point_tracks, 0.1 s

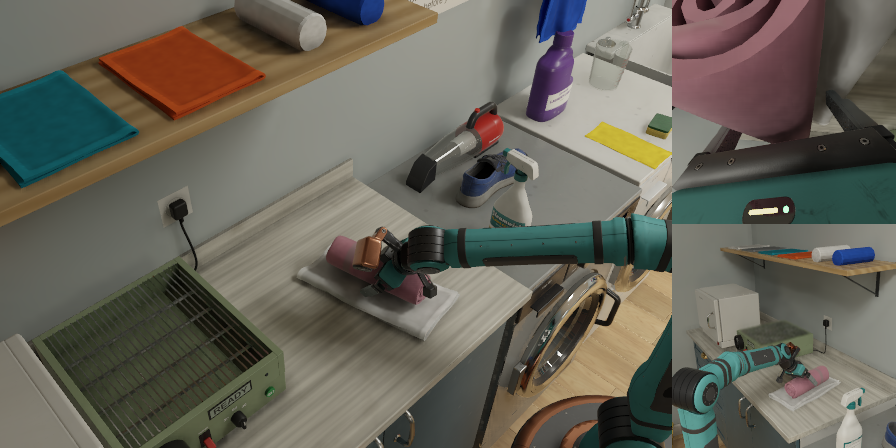R 101 113 1522, -39 27 88, -54 70 -46, 110. Camera 1151, 0 -74 -67
0: (403.3, 260.2, 1.416)
1: (392.4, 251.6, 1.552)
2: (363.7, 292.7, 1.492)

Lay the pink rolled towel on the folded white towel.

0: (406.7, 257.7, 1.402)
1: (395.4, 249.1, 1.537)
2: (366.5, 290.6, 1.477)
